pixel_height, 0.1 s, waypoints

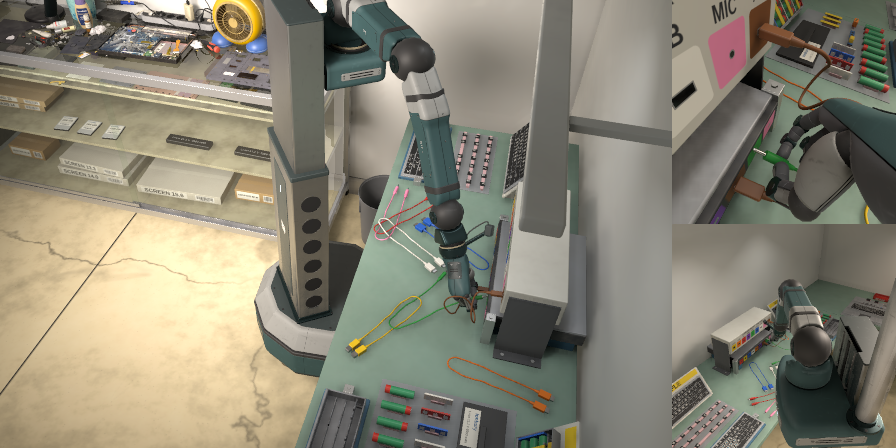R 341 1203 988, 48 88 8, -28 24 -93, 0, tips 17 36 106, 21 54 108, 6 45 63. Base. Camera 1255, 0 69 72, 100 0 0

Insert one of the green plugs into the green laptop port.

R470300051500500500500t502510495i500490494m500500500 B500500500
